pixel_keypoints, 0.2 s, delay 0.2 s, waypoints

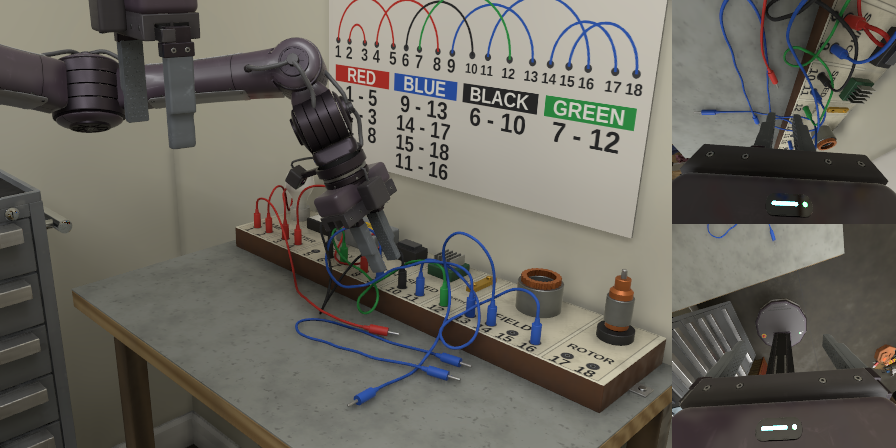R -157 -91 641, 0 94 34, 52 29 -80, 110. L 66 46 1016, 41 88 25, 61 -47 64, 24. Base. Camera 512, 0 -94 -34

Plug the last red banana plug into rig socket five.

R311136499301326499349366499 L511490532542597531532615522 B500500500
